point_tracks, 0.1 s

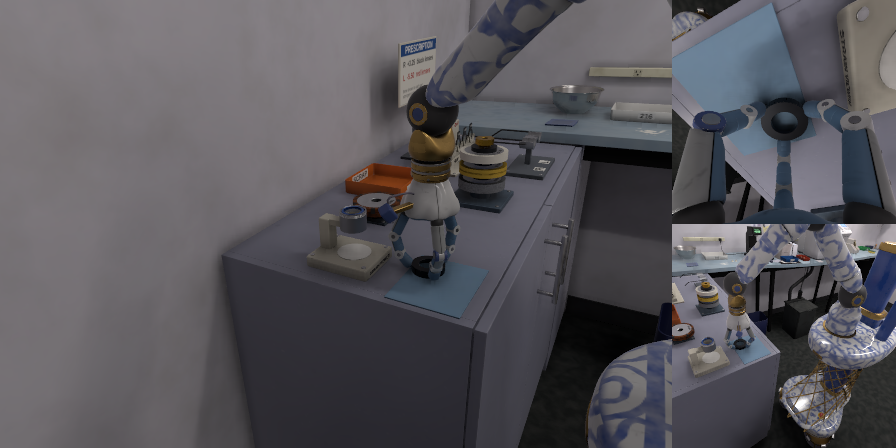R 154 64 782, 6 91 41, -11 -40 91, 49, tips 0 -32 146, 29 16 146, -29 17 146. Base. Camera 410, -5 -91 -42
0: (429.1, 193.8, 0.733)
1: (433.6, 271.5, 0.750)
2: (421.6, 251.8, 0.814)
3: (0.000, -0.032, 0.146)
4: (0.029, 0.016, 0.146)
5: (-0.029, 0.017, 0.146)
base: (0.000, 0.000, 0.000)

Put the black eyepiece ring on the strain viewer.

0: (428.7, 187.8, 0.730)
1: (432.4, 263.5, 0.754)
2: (422.0, 248.7, 0.803)
3: (0.000, -0.016, 0.141)
4: (0.007, 0.005, 0.138)
5: (-0.008, 0.005, 0.138)
